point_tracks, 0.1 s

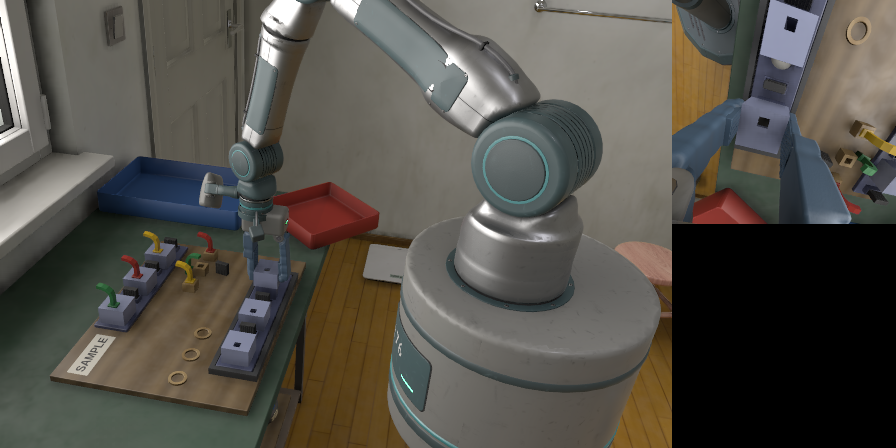R -161 96 1237, -6 87 48, -98 -14 12, 48. Base. Camera 777, 7 -87 -49
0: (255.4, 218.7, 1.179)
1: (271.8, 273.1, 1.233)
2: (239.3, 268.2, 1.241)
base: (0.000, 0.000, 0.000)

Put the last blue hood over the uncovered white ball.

0: (256.7, 224.8, 1.184)
1: (269.6, 278.2, 1.240)
2: (241.5, 273.5, 1.246)
